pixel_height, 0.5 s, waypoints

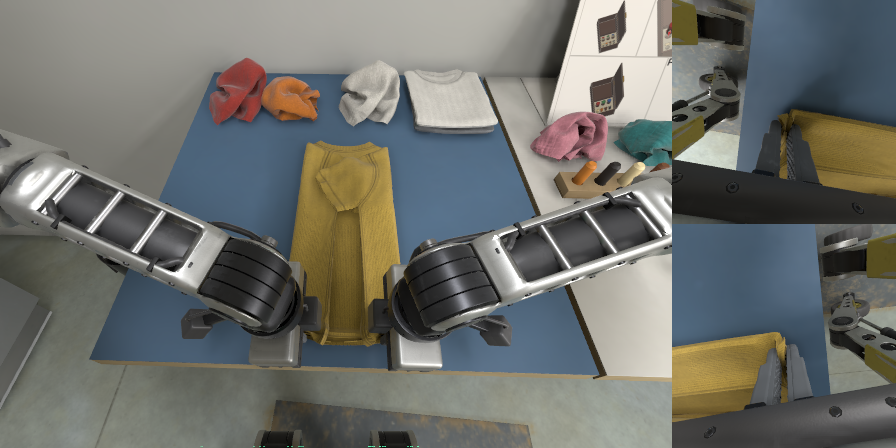R 74 466 140, -10 99 11, -2 11 -99, 8. L -53 466 144, 11 99 11, 2 -11 99, 8. Base. Head 0 55. Camera 542, 0 82 57, 100 0 0

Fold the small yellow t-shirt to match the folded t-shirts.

R392320108494500500501 L296316108494500500499 B500500500
